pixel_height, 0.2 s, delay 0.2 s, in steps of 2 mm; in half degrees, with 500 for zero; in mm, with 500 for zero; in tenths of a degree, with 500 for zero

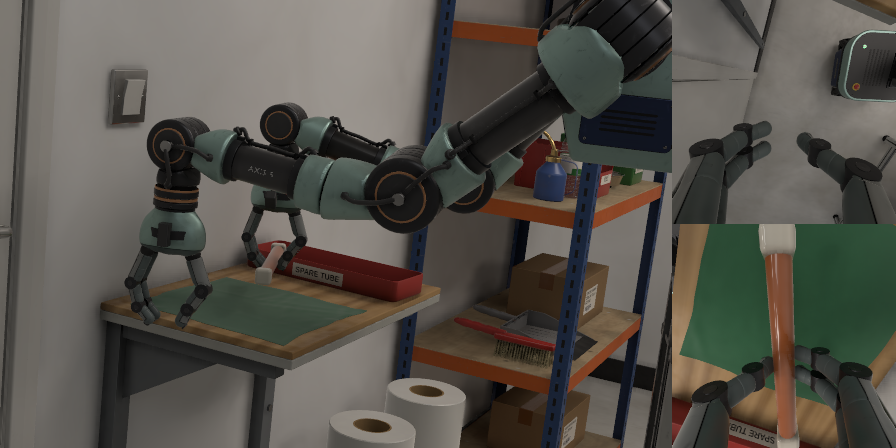R -65 422 1866, 1 100 0, -100 1 6, 16, tips 0 -17 145, 12 16 147, -12 16 147. L -187 424 1479, 0 100 0, 98 0 -20, 26, tips 0 22 146, 12 -21 146, -12 -21 146. Base. Camera 1355, 2 18 98, 99 -11 0

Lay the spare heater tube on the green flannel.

R263262467500535500485t500513496i500491497m500490496 L166313466500500500501t500501500i500500500m500500500 B500500500
